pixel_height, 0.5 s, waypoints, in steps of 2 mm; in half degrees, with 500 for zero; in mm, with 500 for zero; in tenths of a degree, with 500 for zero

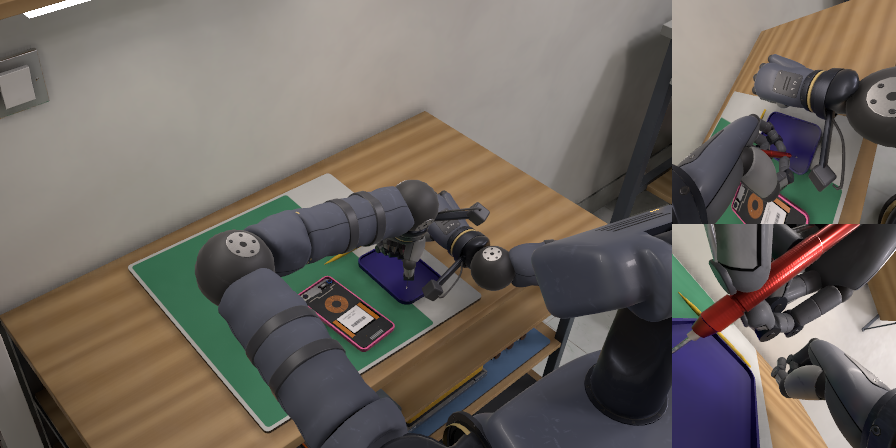R 161 960 1112, -26 64 73, -52 -72 45, 0, tips 35 65 102, 21 42 64, 5 40 64, -10 38 59, -22 38 55. L 139 943 951, 0 99 -16, 3 -16 -99, 0, tips 17 -36 106, 19 -57 108, 6 -45 63, -10 -43 56, -22 -42 51. Base. Camera 1796, 2 66 75, 100 -2 0

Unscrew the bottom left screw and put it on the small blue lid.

R410217418500499500500t499500500i500500501m500500500r500500500l501499501 L404274424500500500500t500495497i501504498m500500500r500500500l500500500
